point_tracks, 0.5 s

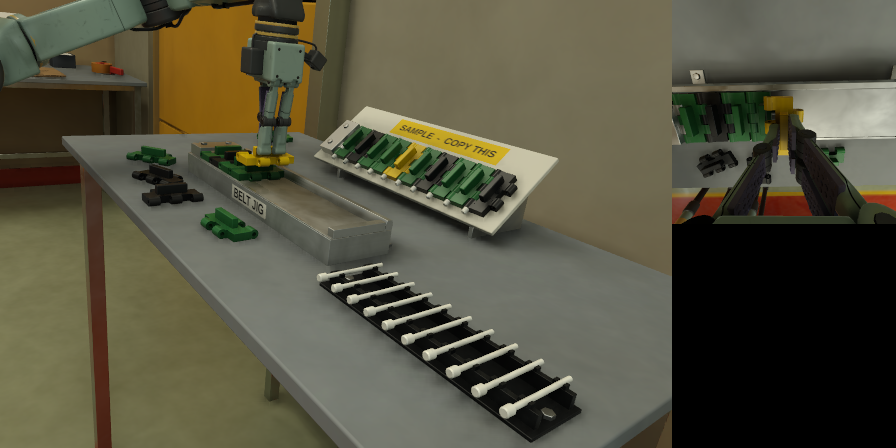R -104 -127 818, -12 93 34, 56 34 -75, 9. Base. Camera 269, 11 -94 -34
0: (273.6, 59.9, 0.778)
1: (263.2, 138.7, 0.829)
2: (272.1, 142.9, 0.807)
base: (0.000, 0.000, 0.000)

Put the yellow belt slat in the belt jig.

0: (275.8, 69.7, 0.779)
1: (266.5, 148.2, 0.829)
2: (274.8, 152.0, 0.810)
